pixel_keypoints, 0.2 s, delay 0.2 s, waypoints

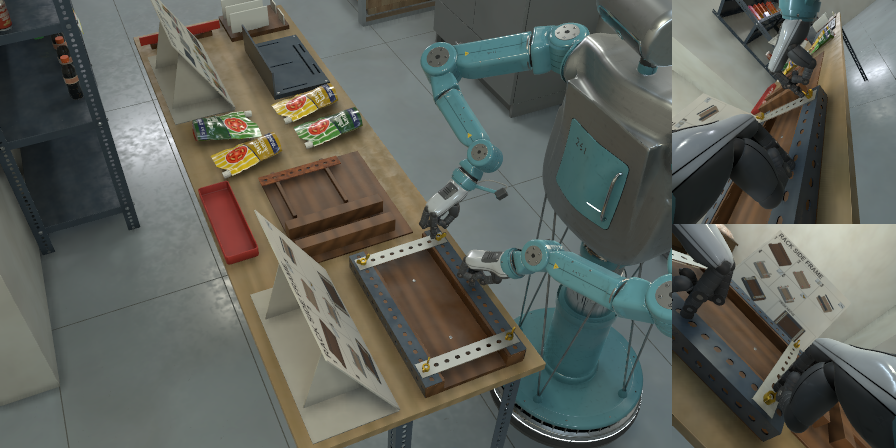R 239 23 1765, -12 77 63, -88 22 -43, 0, tips 21 44 80, 17 51 126, 6 44 75. L 312 136 1662, -13 64 75, 87 43 -22, 0, tips 21 -44 80, 17 -48 125, 6 -44 75. Base. Camera 2178, -3 -71 -70

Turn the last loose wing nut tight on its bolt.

R608451504600508504594511504t501500501i500499499m500500500 L649543505638595504630589504t501500501i498488503m500500500 B500500500
